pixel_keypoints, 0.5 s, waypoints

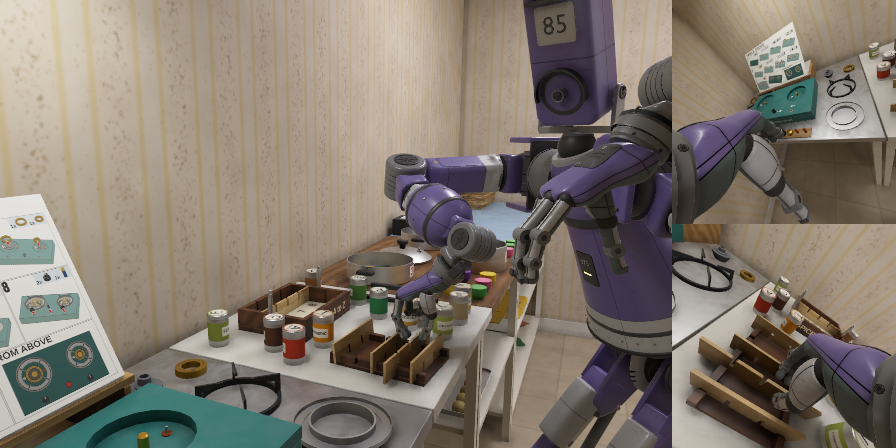R 157 220 1034, 1 98 17, -86 -8 51, 20, tips 15 29 124, 24 64 125, 6 64 125, -10 40 66. L 258 47 570, 0 98 17, 99 -3 14, 96, tips 15 12 123, 21 -106 124, 4 -106 125, -13 -107 122. Base. Camera 1292, -1 -98 -17

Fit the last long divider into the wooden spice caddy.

R578586502585674504570669501t500500500m500501500r500500500 L740398499 B500500500
